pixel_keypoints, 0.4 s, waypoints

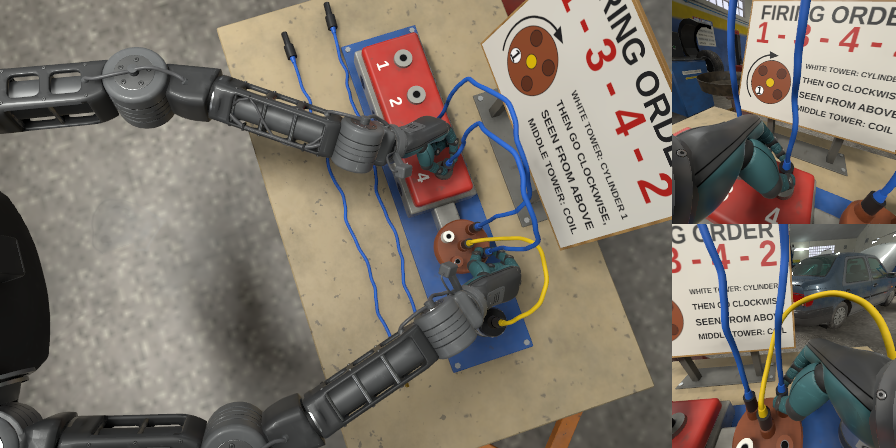R 274 52 978, 3 -47 88, 100 1 -3, 4, tips 16 33 124, 16 59 125, 6 45 63, -10 43 55. L 206 -113 998, 52 47 71, -59 80 -9, 7, tips 15 -31 124, 17 -61 125, 6 -45 63, -10 -43 56. Base. Camera 1956, 0 -15 -99

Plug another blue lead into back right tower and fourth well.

R663599507642541506652542507t502527488i506472486m500500500r500500500 L582354519605418518610405517t503470488i504528487m500500500r500500500 B500500500
